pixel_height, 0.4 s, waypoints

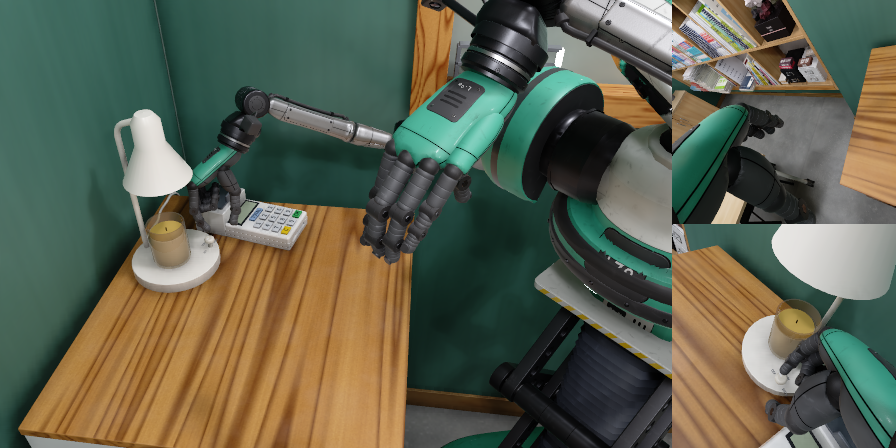R -215 635 834, 16 93 -32, -95 6 -29, 20, tips 15 23 124, 15 71 125, 6 43 74, -10 40 66, -21 39 60. L 78 330 444, 0 100 0, 79 0 61, 96, tips 15 12 123, 21 -106 124, 4 -106 125, -13 -107 122, -28 -104 102. Camera 707, 0 61 79, 100 1 0

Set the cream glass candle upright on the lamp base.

R215222068507470517501t500500500i500500500m500500500r500500500l500500500 L419213377
